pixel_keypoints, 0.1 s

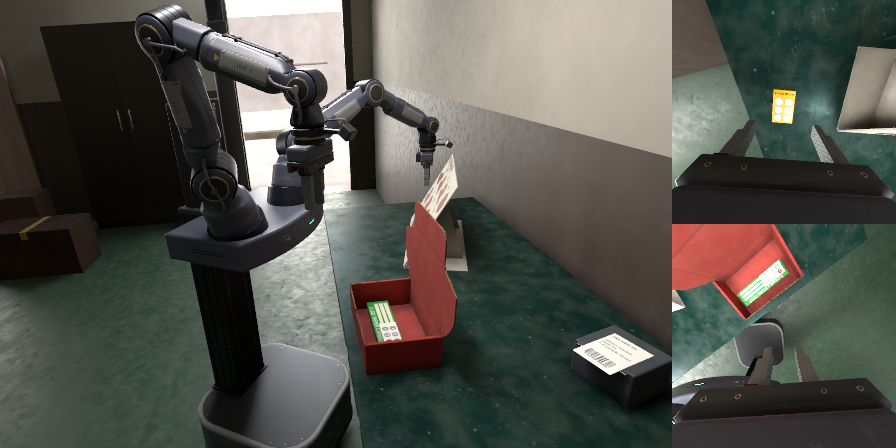R -44 -47 865, 6 93 37, -42 36 -83, 30. L 380 -186 1749, 7 93 37, -23 37 -90, 80. Base. Camera 622, -6 -93 -37

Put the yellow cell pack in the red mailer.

R473378500 L590401506589448506590439506 B500500500
